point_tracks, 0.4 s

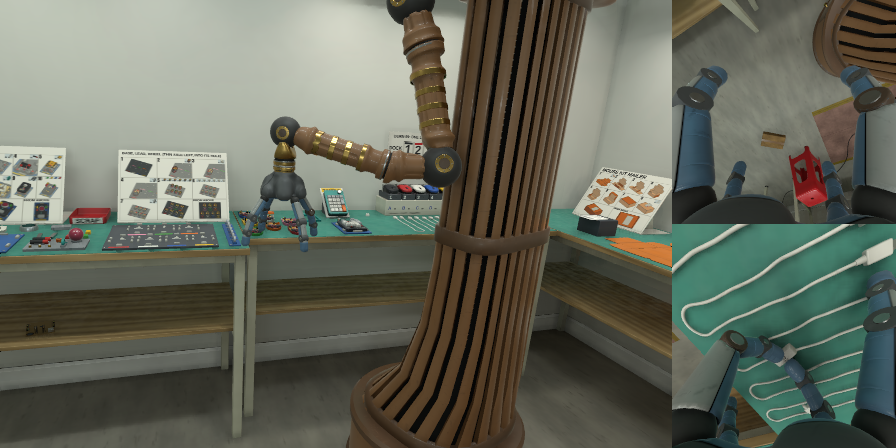R 776 -3 2195, -7 97 25, 78 -10 62, 9, tips 0 -14 164, 135 0 166, 0 14 164, -133 0 168. L -152 31 1293, -7 97 25, 78 -10 62, 195, tips 0 110 179, 110 0 179, 0 -110 179, -110 0 179. Base. Camera 1276, 7 -97 -25
0: (503.4, 197.5, 2.165)
1: (497.7, 222.7, 2.186)
2: (501.0, 222.1, 2.203)
3: (0.000, -0.014, 0.164)
4: (0.135, 0.000, 0.166)
5: (0.000, 0.014, 0.164)
6: (-0.133, 0.000, 0.168)
10: (282.2, 191.8, 1.263)
11: (311.9, 230.0, 1.359)
12: (245.7, 239.0, 1.227)
13: (0.000, 0.110, 0.179)
14: (0.110, 0.000, 0.179)
15: (0.000, -0.110, 0.179)
16: (-0.110, 0.000, 0.179)
base: (0.000, 0.000, 0.000)

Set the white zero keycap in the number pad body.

0: (503.5, 196.1, 2.163)
1: (498.3, 221.2, 2.186)
2: (500.7, 220.8, 2.199)
3: (0.000, -0.010, 0.160)
4: (0.128, 0.000, 0.171)
5: (0.000, 0.008, 0.160)
6: (-0.126, 0.000, 0.171)
10: (282.3, 191.8, 1.264)
11: (311.9, 230.0, 1.359)
12: (245.7, 238.9, 1.227)
